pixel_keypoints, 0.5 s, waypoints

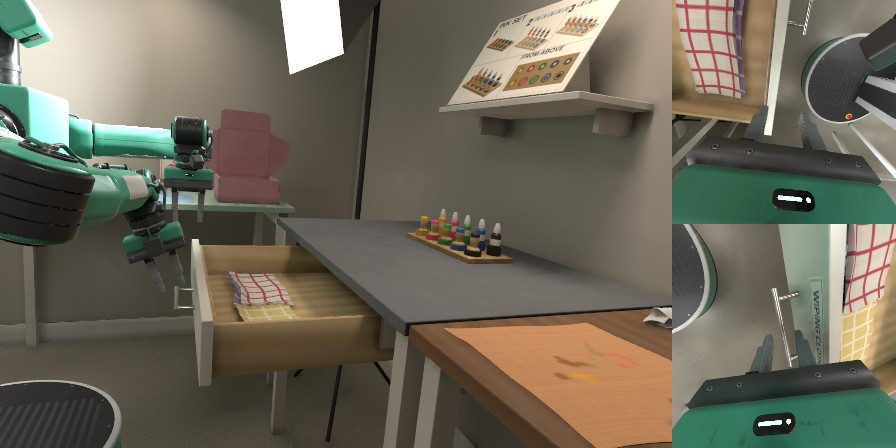R -346 126 902, 24 93 28, 91 -31 26, 31. L -368 -17 1063, -9 98 17, -94 -3 -33, 46. Base. Camera 1040, 8 -98 -17

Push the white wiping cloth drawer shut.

R322536511330619511354605510 L353416500338488500366489500 B500500500
